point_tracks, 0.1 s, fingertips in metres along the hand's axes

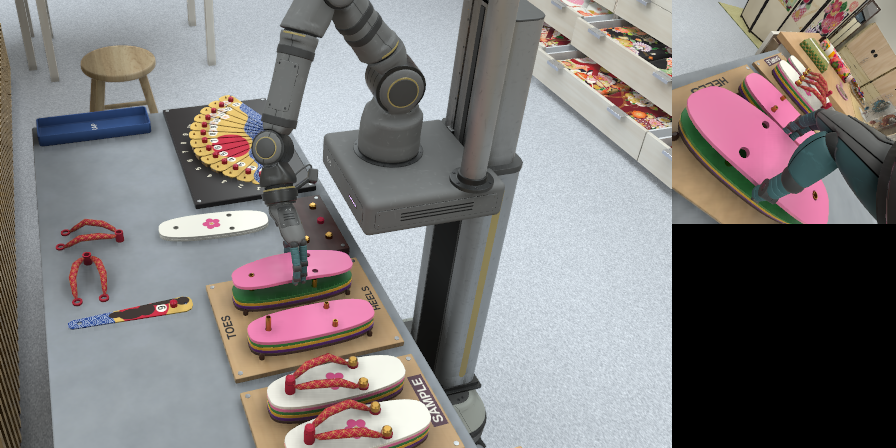R -79 73 1428, -6 81 59, 32 57 -75, 75, tips 13 -3 104, 18 84 105, 3 85 105. Base. Camera 984, 5 -80 -60
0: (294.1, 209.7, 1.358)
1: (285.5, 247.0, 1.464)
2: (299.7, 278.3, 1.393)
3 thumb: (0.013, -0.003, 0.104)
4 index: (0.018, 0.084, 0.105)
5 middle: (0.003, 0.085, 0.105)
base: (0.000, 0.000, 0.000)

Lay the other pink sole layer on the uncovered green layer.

0: (294.2, 216.4, 1.366)
1: (286.7, 255.4, 1.467)
2: (298.7, 282.0, 1.406)
3 thumb: (0.013, 0.000, 0.105)
4 index: (0.018, 0.082, 0.105)
5 middle: (0.004, 0.084, 0.105)
